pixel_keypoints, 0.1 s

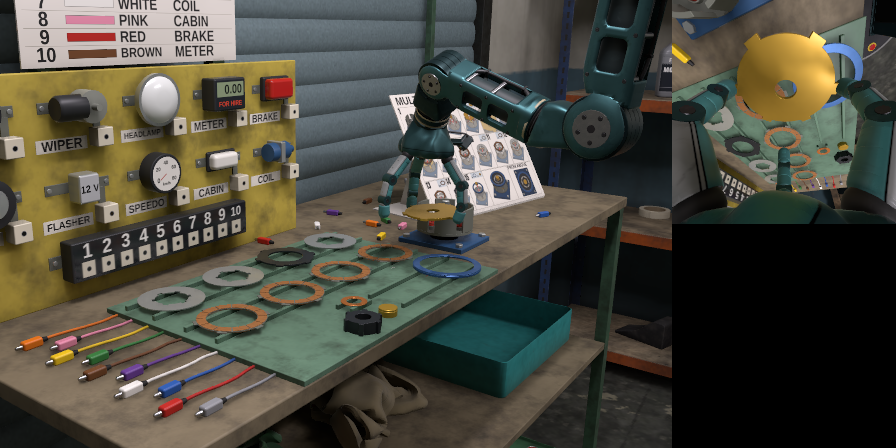R 144 -26 1290, -10 97 20, 7 21 -98, 125, tips 0 -67 153, 62 36 152, -64 37 152. Base. Camera 414, 1 -97 -26

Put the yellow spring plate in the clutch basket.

R594360534582450528589469542t500509501i490495501m500500501
